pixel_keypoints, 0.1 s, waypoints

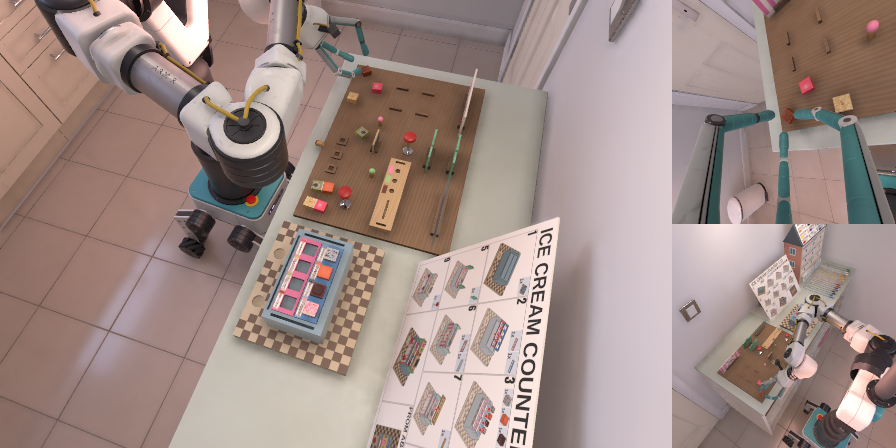R 51 -390 1002, 64 12 76, -67 58 47, 35, tips 0 -23 199, 21 12 200, -21 12 200. Base. Camera 1615, -4 -48 -88

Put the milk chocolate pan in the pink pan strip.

R491213494531237498513266498t500498500i500500500m500500500 B500500500
